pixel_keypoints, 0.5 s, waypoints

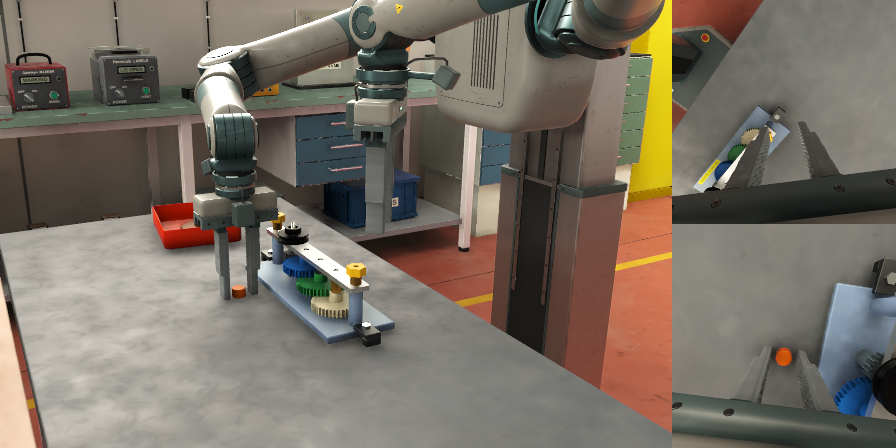R -163 108 1209, 0 95 31, 89 -14 44, 37. L 59 -7 979, -1 95 30, -24 29 -93, 43. Base. Camera 1286, 0 -95 -30

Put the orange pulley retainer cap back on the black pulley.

R399491499397595506408591493 L544361500 B500500500
